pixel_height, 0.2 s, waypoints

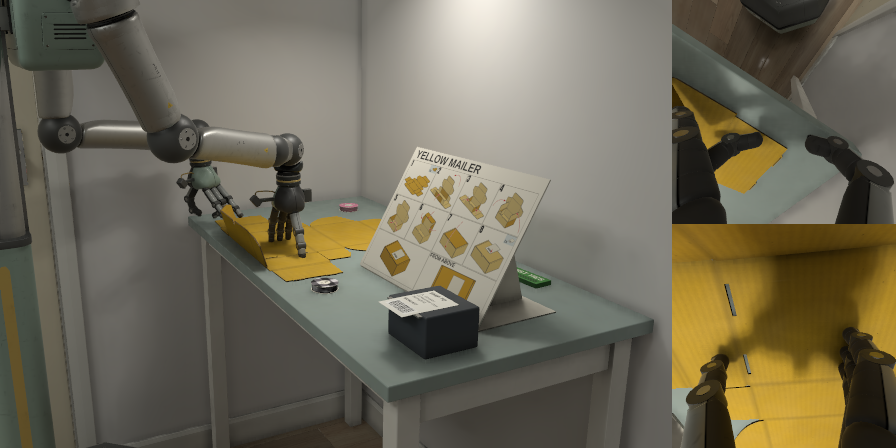R -114 508 1673, 1 100 1, -43 -1 90, 126, tips 0 -75 145, 23 73 147, 0 73 147, -23 74 147. L -360 502 1904, 6 100 2, -83 4 56, 43, tips 0 31 129, 23 -99 132, 0 -30 131, -23 -103 129. Base. Camera 526, 0 27 96, 100 0 0

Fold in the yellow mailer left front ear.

R288247006499499500489t500510504i500494502m500499500r500500499 L220215024501518501499t500500500i500496496m500500500
